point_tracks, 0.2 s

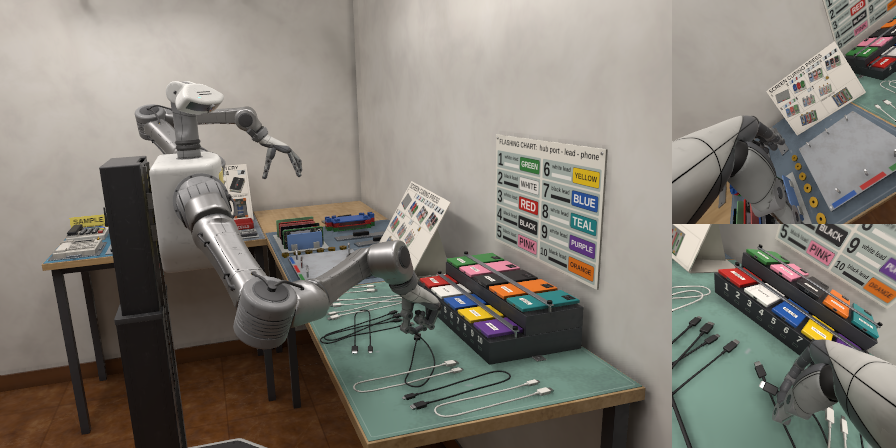R 189 264 1349, -12 94 31, 92 -1 39, 0, tips 19 45 123, 19 59 123, 7 47 69, -11 46 62. L -195 -178 2007, 5 97 24, -97 11 -22, 104, tips 9 10 133, 25 -112 135, 6 -113 135, -11 -113 131. Base. Camera 633, -5 -97 -24
0: (421.5, 286.8, 1.312)
1: (409.7, 332.3, 1.345)
2: (416.8, 331.5, 1.353)
3: (0.019, 0.045, 0.123)
4: (0.019, 0.059, 0.123)
5: (0.007, 0.047, 0.069)
6: (-0.011, 0.046, 0.062)
10: (278.3, 140.0, 1.978)
11: (263.7, 175.0, 1.993)
12: (297.7, 172.0, 2.020)
13: (0.009, 0.010, 0.133)
14: (0.025, -0.112, 0.135)
15: (0.006, -0.113, 0.135)
16: (-0.011, -0.113, 0.131)
base: (0.000, 0.000, 0.000)

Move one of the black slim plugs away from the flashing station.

0: (414.9, 288.1, 1.303)
1: (403.7, 335.5, 1.327)
2: (409.2, 333.8, 1.340)
3: (0.020, 0.054, 0.120)
4: (0.020, 0.052, 0.120)
5: (0.007, 0.048, 0.068)
6: (-0.011, 0.047, 0.060)
10: (278.4, 140.0, 1.978)
11: (263.8, 175.0, 1.993)
12: (297.8, 172.0, 2.020)
